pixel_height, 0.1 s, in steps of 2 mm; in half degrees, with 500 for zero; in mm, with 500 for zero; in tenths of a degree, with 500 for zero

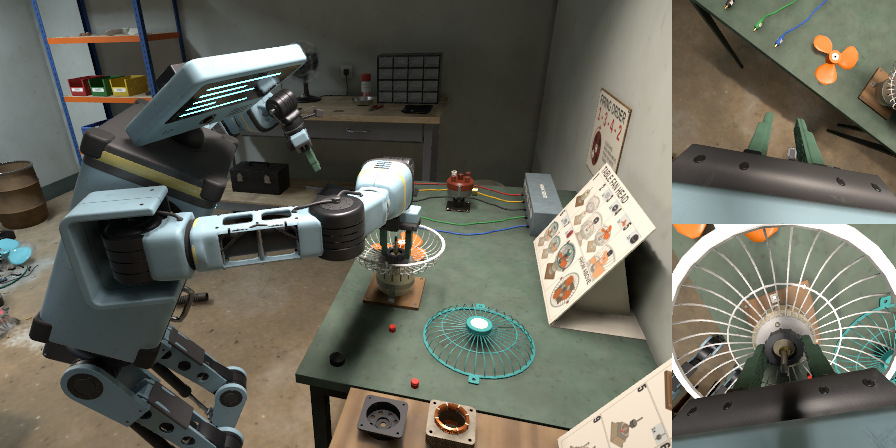R 129 548 988, 1 100 1, 93 -1 -37, 49. L -79 425 1327, 42 91 5, 12 0 -99, 30. Base. Camera 1467, -2 43 90, 100 4 0

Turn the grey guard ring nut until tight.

R395251460500555500488 L315164522500500500500
